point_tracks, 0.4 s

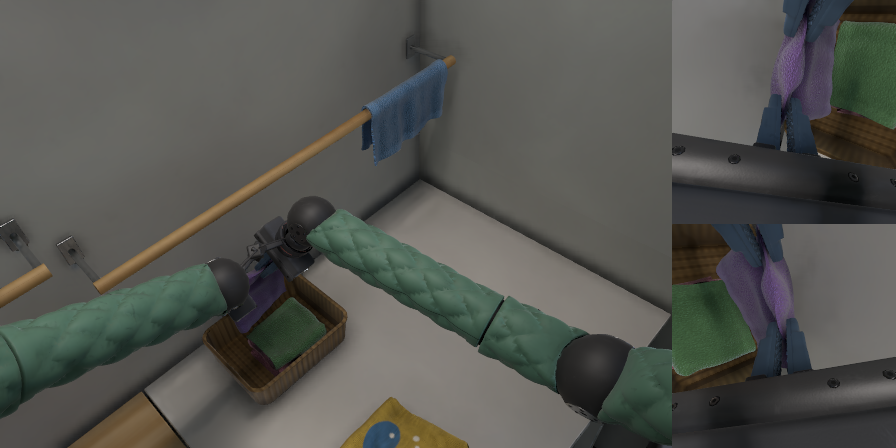R -144 89 1140, -50 45 74, -61 -79 7, 7. L -201 131 1107, -10 16 98, 61 79 -7, 8. Base. Camera 1037, -10 -71 -70
0: (289.2, 242.1, 1.051)
1: (267.0, 273.2, 1.139)
2: (258.8, 262.2, 1.141)
10: (225.7, 287.7, 0.990)
11: (235.8, 296.5, 1.106)
12: (227.1, 285.0, 1.108)
base: (0.000, 0.000, 0.000)

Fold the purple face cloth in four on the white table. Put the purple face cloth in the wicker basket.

0: (285.5, 240.7, 1.059)
1: (263.3, 270.8, 1.147)
2: (256.0, 261.1, 1.149)
10: (222.4, 286.2, 0.997)
11: (232.3, 294.1, 1.114)
12: (224.4, 283.7, 1.115)
